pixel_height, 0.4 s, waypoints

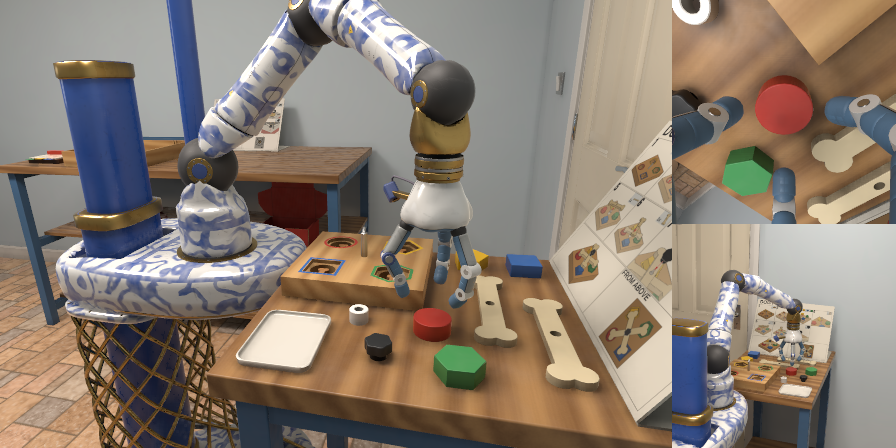R 126 266 533, 0 100 -1, 100 0 5, 63, tips 0 -39 147, 34 20 147, -35 20 146. Base. Camera 336, -1 31 95, 100 2 0

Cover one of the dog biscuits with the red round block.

R432315025500500500501t500500500i500500500m501500500 B500500500
